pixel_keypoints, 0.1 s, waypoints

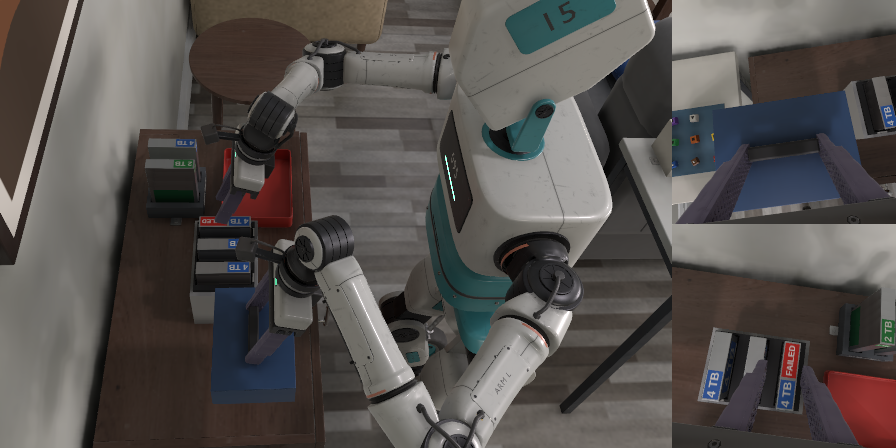R -214 -33 1227, -43 55 72, -6 -81 58, 42. L -127 167 1013, -43 56 71, -7 -81 59, 79. Base. Camera 1206, 9 -59 -80

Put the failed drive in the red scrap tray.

R407423522387496522389462519 L447602500419619497419695504 B500500500
